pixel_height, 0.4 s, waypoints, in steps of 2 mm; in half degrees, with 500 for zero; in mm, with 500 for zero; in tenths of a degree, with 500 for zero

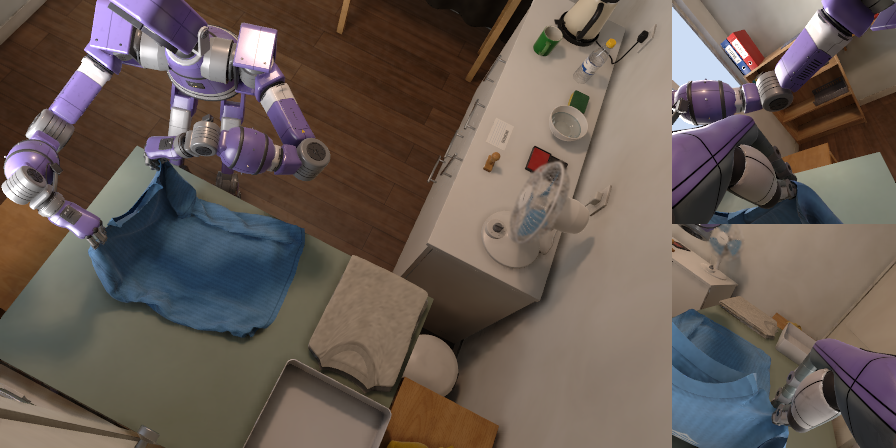R -384 1382 524, 22 97 -11, 87 -24 -43, 0, tips 14 39 125, 22 49 125, 6 50 127, -12 47 122. L -266 1382 763, -17 98 2, 98 18 -7, 0, tips 16 -40 125, 21 -51 126, 5 -51 126, -13 -47 122. Base. Camera 2426, 15 91 40, 99 -16 0

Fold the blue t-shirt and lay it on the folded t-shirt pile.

R097236516500500499500t505538480i497480490m499487493r500501500 L156159516500502498501t504464480i498523488m499511493r500499500 B500500500
